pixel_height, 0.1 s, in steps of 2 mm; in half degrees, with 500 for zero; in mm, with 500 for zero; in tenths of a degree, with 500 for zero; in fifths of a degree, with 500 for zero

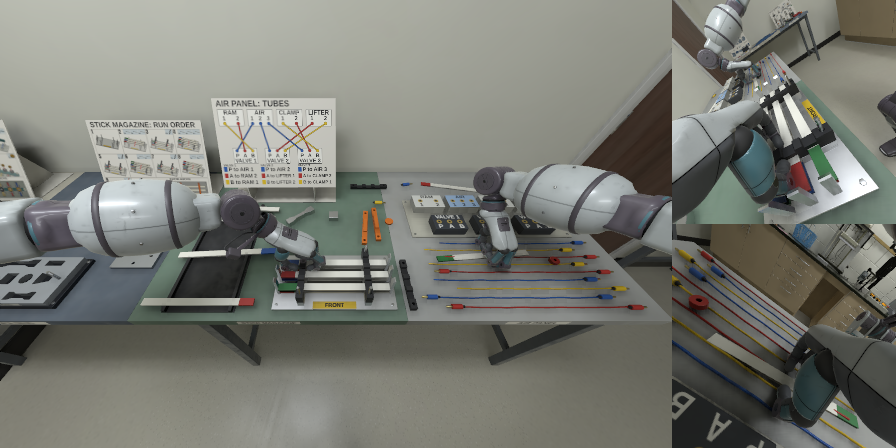R 491 617 413, 0 100 -1, 8 -1 -100, 13, tips 24 34 133, 26 82 134, 9 54 93. L -94 571 341, 4 100 -3, -100 4 -2, 10, tips 24 -36 133, 26 -80 135, 9 -54 93. Base. Head 0 48. Camera 1436, 0 74 67, 100 0 0

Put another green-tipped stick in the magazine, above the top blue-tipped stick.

R484256407500500500495t500504500i500496501m500500499 L303268432500500500501t500501500i500501500m500500499 B500500500 E500500
